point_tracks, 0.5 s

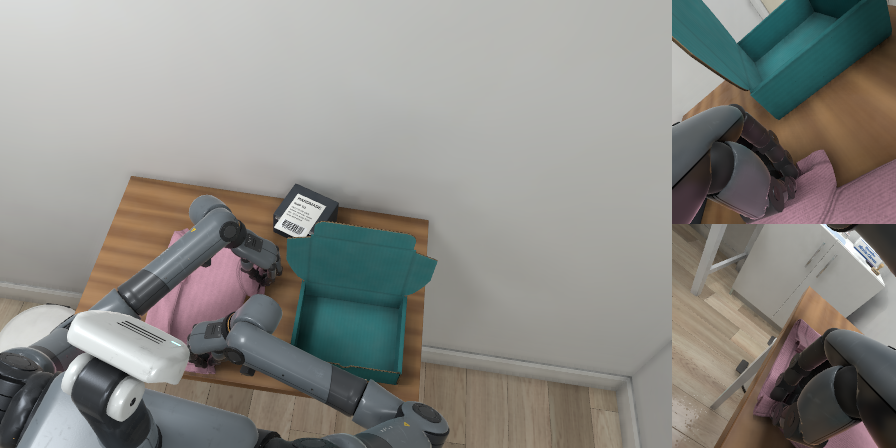R -263 286 1386, -8 58 81, -99 -14 1, 0, tips 17 43 121, 24 57 124, 6 58 123, -13 55 121. L -172 124 1513, -7 59 80, -99 -14 1, 0, tips 18 -45 120, 24 -56 123, 6 -57 123, -13 -55 121. Base. Camera 1323, 8 -59 -81
0: (203.8, 334.6, 1.289)
1: (213.4, 360.8, 1.386)
2: (204.0, 359.4, 1.386)
3: (0.017, 0.043, 0.121)
4: (0.024, 0.057, 0.124)
5: (0.006, 0.058, 0.123)
6: (-0.013, 0.055, 0.121)
10: (258.4, 247.8, 1.417)
11: (255.0, 277.0, 1.513)
12: (263.7, 278.2, 1.513)
13: (0.018, -0.045, 0.120)
14: (0.024, -0.056, 0.123)
15: (0.006, -0.057, 0.123)
16: (-0.013, -0.055, 0.121)
base: (0.000, 0.000, 0.000)

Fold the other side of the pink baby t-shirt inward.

0: (202.9, 334.6, 1.290)
1: (212.6, 360.9, 1.387)
2: (203.2, 359.5, 1.387)
3: (0.020, 0.062, 0.112)
4: (0.023, 0.042, 0.118)
5: (0.006, 0.051, 0.121)
6: (-0.013, 0.053, 0.121)
10: (257.5, 247.5, 1.417)
11: (254.1, 276.6, 1.513)
12: (262.8, 277.9, 1.513)
13: (0.020, -0.062, 0.112)
14: (0.023, -0.043, 0.118)
15: (0.006, -0.050, 0.121)
16: (-0.013, -0.052, 0.121)
